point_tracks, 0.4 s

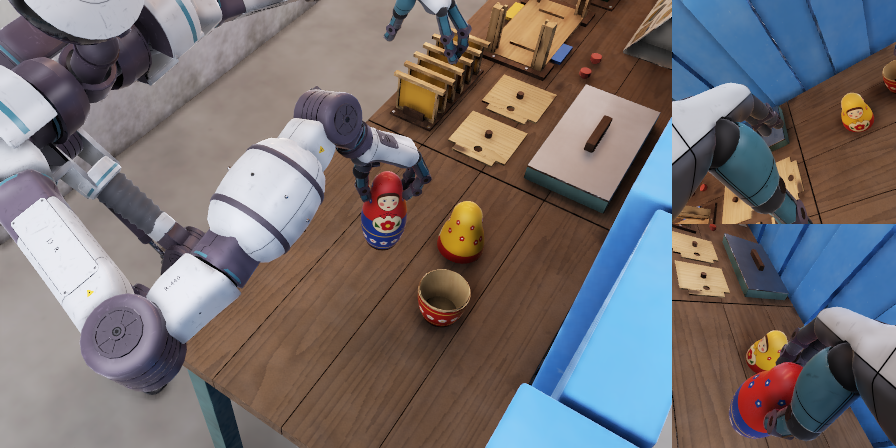R 97 -64 1240, 0 62 78, 98 -16 12, 55, tips 21 18 153, 34 94 155, 9 93 155. L 174 -366 1345, 0 64 77, -88 -37 31, 119, tips 21 13 152, 30 -130 154, 6 -130 154. Camera 1135, 0 -64 -77
0: (390.9, 142.5, 1.147)
1: (367.1, 191.6, 1.236)
2: (406.1, 185.6, 1.245)
3: (0.021, 0.018, 0.153)
4: (0.034, 0.094, 0.155)
5: (0.009, 0.093, 0.155)
10: (427.6, -11.5, 1.253)
11: (390.1, 32.9, 1.366)
12: (453.0, 52.6, 1.324)
13: (0.021, 0.013, 0.152)
14: (0.030, -0.130, 0.154)
15: (0.006, -0.130, 0.154)

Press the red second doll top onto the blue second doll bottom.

0: (431.1, 162.8, 1.089)
1: (407.6, 212.1, 1.179)
2: (440.0, 206.9, 1.186)
3: (0.022, 0.032, 0.152)
4: (0.033, 0.087, 0.154)
5: (0.009, 0.086, 0.153)
10: (427.4, -11.8, 1.253)
11: (389.9, 32.6, 1.366)
12: (452.8, 52.3, 1.323)
